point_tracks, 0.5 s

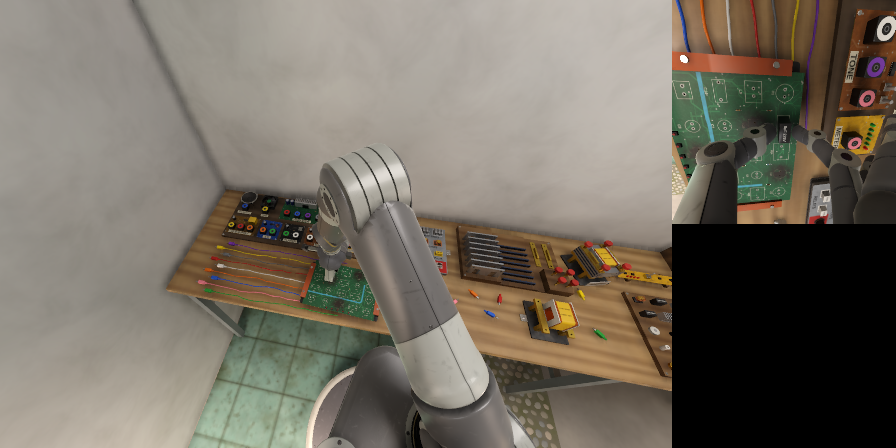R -8 159 974, 3 49 87, 23 -85 47, 20, tips 0 -22 175, 30 124 157, 0 21 178, -30 122 159. Base. Head 26 53. Camera 929, 0 -59 -80
0: (331.4, 252.9, 0.869)
1: (331.6, 270.4, 0.964)
2: (334.1, 260.6, 0.983)
3: (0.000, -0.022, 0.175)
4: (0.030, 0.124, 0.157)
5: (0.000, 0.021, 0.178)
6: (-0.030, 0.122, 0.159)
base: (0.000, 0.000, 0.000)
head: (0.457, 0.934)

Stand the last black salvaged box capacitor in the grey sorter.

0: (331.4, 253.0, 0.869)
1: (332.2, 268.0, 0.969)
2: (333.5, 263.1, 0.978)
3: (0.000, -0.015, 0.176)
5: (0.000, 0.018, 0.178)
6: (-0.030, 0.125, 0.156)
head: (0.454, 0.934)
